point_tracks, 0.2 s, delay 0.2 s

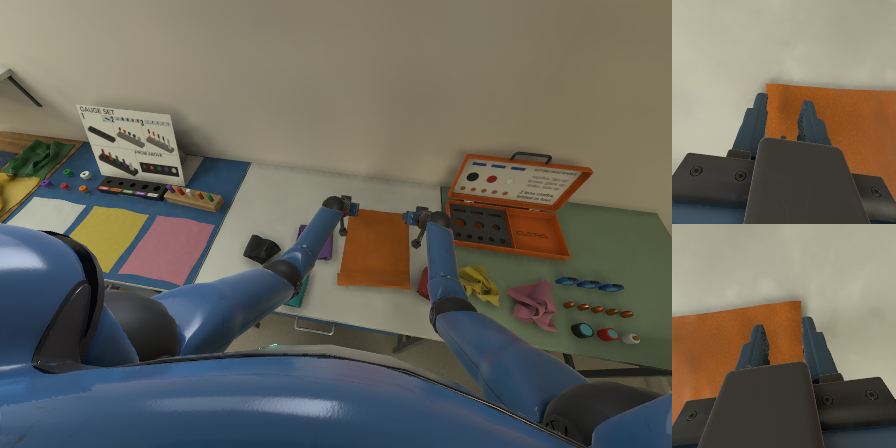R 293 -26 999, -10 -11 99, 98 13 11, 36. L 63 -63 1021, 31 -5 95, 94 16 -30, 34. Base. Head 10 58. Camera 1688, 0 -53 -85
0: (422.3, 219.1, 0.880)
1: (402.1, 215.4, 0.995)
2: (415.6, 217.3, 1.002)
10: (342.2, 207.0, 0.907)
11: (357.0, 208.3, 1.013)
12: (344.3, 206.4, 1.029)
base: (0.000, 0.000, 0.000)
head: (0.174, 1.013)

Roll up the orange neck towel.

0: (425.4, 222.4, 0.818)
1: (402.6, 220.8, 0.934)
2: (417.7, 223.1, 0.941)
10: (341.2, 209.7, 0.844)
11: (357.5, 213.7, 0.949)
12: (342.6, 211.6, 0.967)
head: (0.176, 1.013)
